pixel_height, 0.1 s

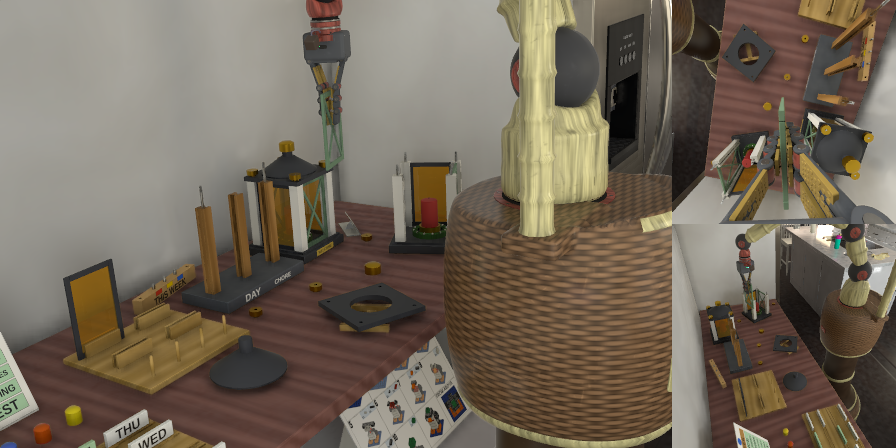R -32 339 1786, 0 100 -1, -95 0 32, 4. Base. Camera 697, -2 31 95, 100 7 0

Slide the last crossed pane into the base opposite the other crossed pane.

R348113352501497500496 B500500500
